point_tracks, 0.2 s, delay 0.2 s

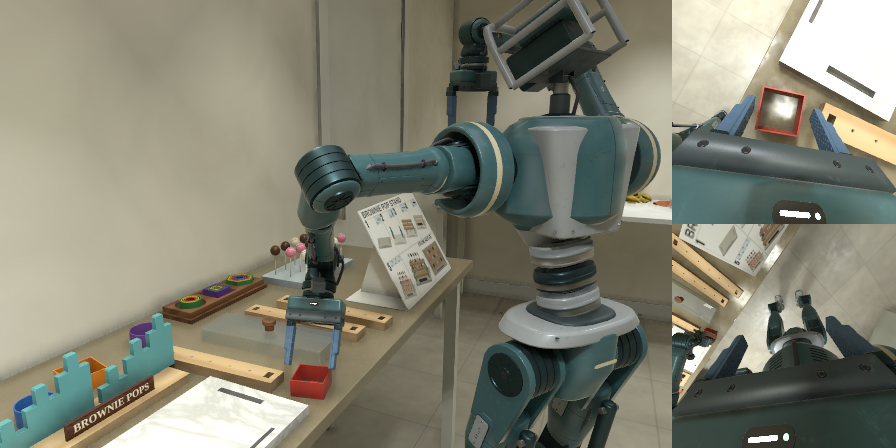R 335 -252 1253, 2 98 21, 90 -11 42, 110. L -50 265 982, -11 94 -32, -97 -4 22, 77. Base. Camera 527, -2 -98 -21
0: (472.6, 70.2, 1.227)
1: (449.4, 121.4, 1.225)
2: (490.8, 120.3, 1.280)
10: (316.7, 298.4, 1.020)
11: (285.4, 357.3, 0.993)
12: (333.7, 362.2, 0.971)
base: (0.000, 0.000, 0.000)

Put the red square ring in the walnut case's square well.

10: (317.3, 306.5, 1.024)
11: (286.1, 365.4, 0.996)
12: (334.3, 370.4, 0.975)
